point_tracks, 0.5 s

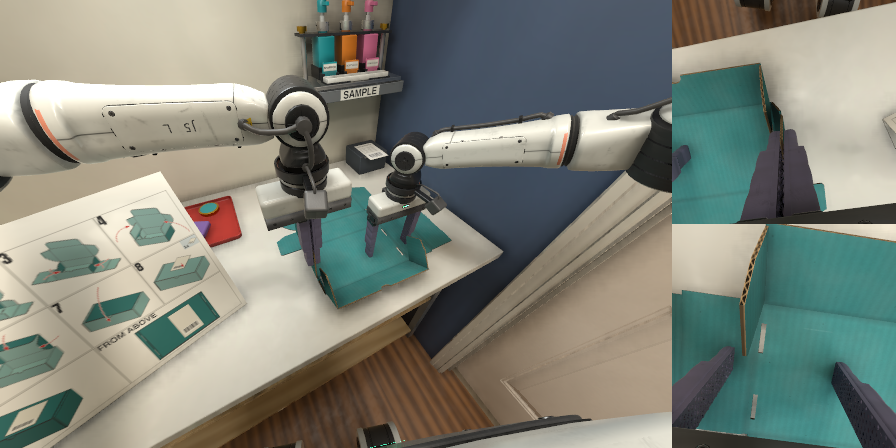R 136 54 591, 0 71 71, -91 28 -29, 99. L -45 62 427, -1 71 70, -91 28 -30, 2. Base. Head -9 45. Camera 468, 0 -71 -70
0: (395.2, 209.4, 0.506)
1: (405.0, 236.7, 0.608)
2: (366.7, 250.7, 0.574)
10: (306.0, 207.5, 0.343)
11: (305.7, 257.4, 0.424)
12: (316.6, 253.6, 0.430)
base: (0.000, 0.000, 0.000)
head: (-0.152, 0.779)

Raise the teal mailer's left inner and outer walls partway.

0: (394.1, 214.3, 0.515)
1: (404.4, 240.6, 0.616)
2: (366.2, 254.8, 0.582)
10: (306.6, 205.1, 0.342)
11: (303.7, 256.6, 0.421)
12: (320.5, 250.8, 0.431)
